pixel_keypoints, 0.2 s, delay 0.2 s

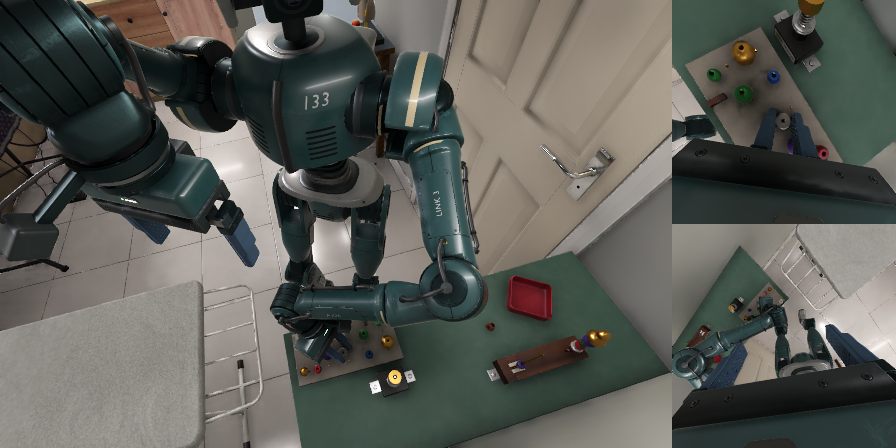R -152 21 350, 8 56 82, -96 -19 22, 110. L 16 291 705, 50 67 54, -50 74 -45, 22. Base. Camera 1609, -8 -56 -82

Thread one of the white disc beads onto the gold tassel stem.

L477647486503693494508681480
